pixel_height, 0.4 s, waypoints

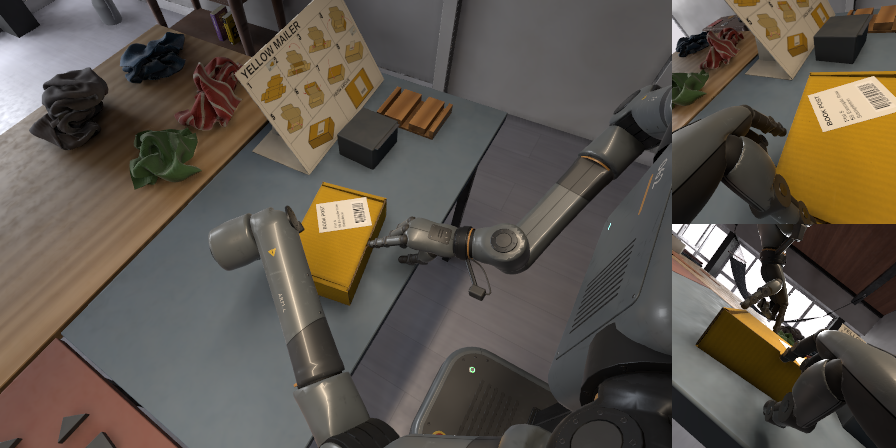R 56 746 413, -52 83 21, -77 -56 31, 31, tips 21 25 124, 29 101 125, 6 44 75, -13 40 67. L -160 712 411, 31 95 -4, 31 -14 -94, 69, tips 18 12 122, 29 -104 124, 6 -43 75, -13 -41 67. Base. Camera 794, -8 83 55, 100 10 0

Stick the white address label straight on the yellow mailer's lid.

R394251046500500500501t500500500i500501500m500500500r500500500 L293251074500500500501t500500500i500499500m500500500r500500501 B500500500
